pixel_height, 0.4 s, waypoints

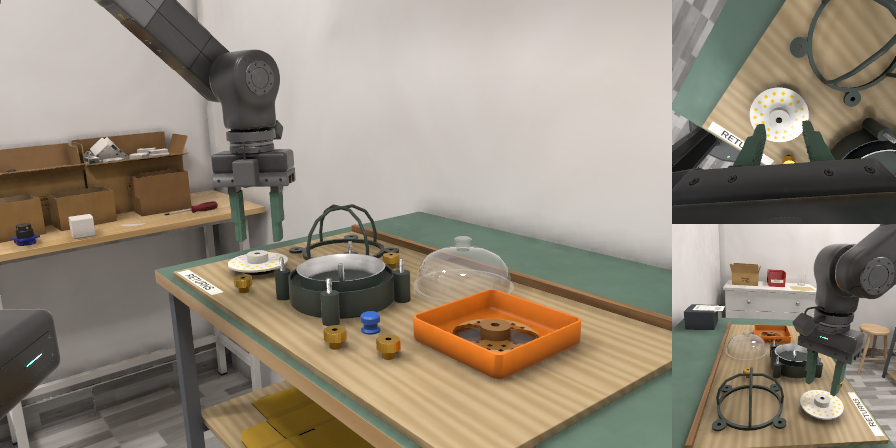R -125 229 886, 0 100 -1, 98 -1 -19, 46. Camera 298, -1 24 97, 100 5 0

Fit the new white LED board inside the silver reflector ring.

R255233066501500500500
